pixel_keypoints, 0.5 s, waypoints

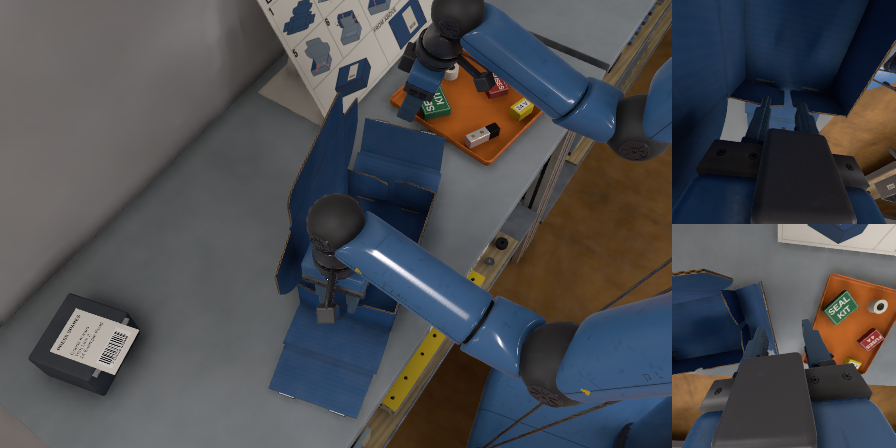R 130 -212 1133, -19 40 90, 34 -83 44, 50. L 5 116 1036, 2 53 85, 94 28 -20, 36. Base. Camera 1818, -4 -53 -85

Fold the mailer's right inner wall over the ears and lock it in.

R595285549564372535575332541 L500558509521621507485603508 B500500500
